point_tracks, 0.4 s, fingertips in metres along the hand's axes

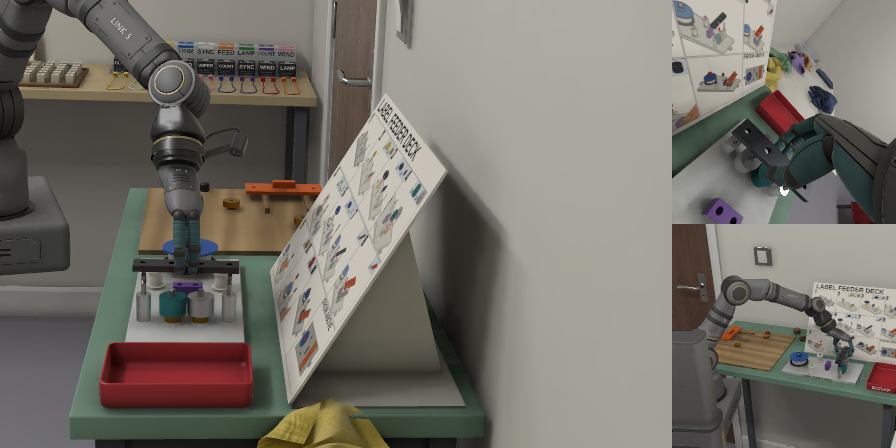R -181 45 1359, -5 96 29, 10 30 -95, 22, tips 13 21 104, 20 56 105, 5 56 105. Base. Camera 541, 5 -95 -29
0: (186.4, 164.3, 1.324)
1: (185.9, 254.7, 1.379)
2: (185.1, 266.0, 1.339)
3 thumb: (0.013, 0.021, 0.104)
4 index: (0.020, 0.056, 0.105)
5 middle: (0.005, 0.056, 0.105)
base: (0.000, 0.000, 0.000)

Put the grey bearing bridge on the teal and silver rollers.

0: (186.7, 171.7, 1.324)
1: (186.1, 263.8, 1.372)
2: (185.5, 271.3, 1.347)
3 thumb: (0.013, 0.031, 0.102)
4 index: (0.020, 0.050, 0.104)
5 middle: (0.005, 0.052, 0.103)
